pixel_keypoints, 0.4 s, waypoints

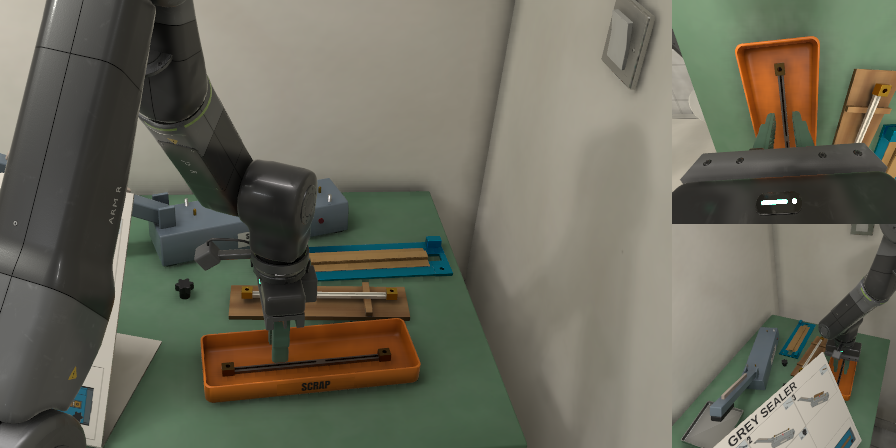R -75 155 1075, -5 83 56, -19 -55 81, 24. Base. Camera 780, 5 -83 -56

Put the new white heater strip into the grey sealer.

R452488525452616524448585523 B500500500
